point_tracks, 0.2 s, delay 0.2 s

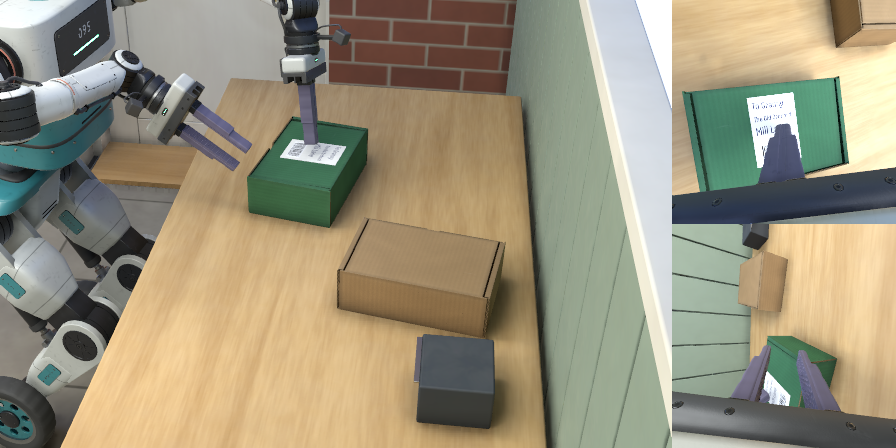R -182 -129 1857, 81 58 10, -51 61 61, 40. L -49 -168 1960, 8 95 29, -28 30 -91, 0. Base. Camera 1869, 1 -82 -57
0: (183.5, 115.0, 1.845)
1: (244.2, 142.8, 1.839)
2: (229.4, 163.8, 1.876)
10: (304.6, 75.9, 1.925)
11: (308.5, 138.1, 1.951)
12: (311.7, 135.8, 1.970)
base: (0.000, 0.000, 0.000)

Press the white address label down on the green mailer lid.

0: (183.7, 114.9, 1.846)
1: (244.3, 142.7, 1.839)
2: (229.6, 163.8, 1.876)
10: (291.7, 82.4, 1.944)
11: (295.7, 144.0, 1.970)
12: (298.9, 141.7, 1.988)
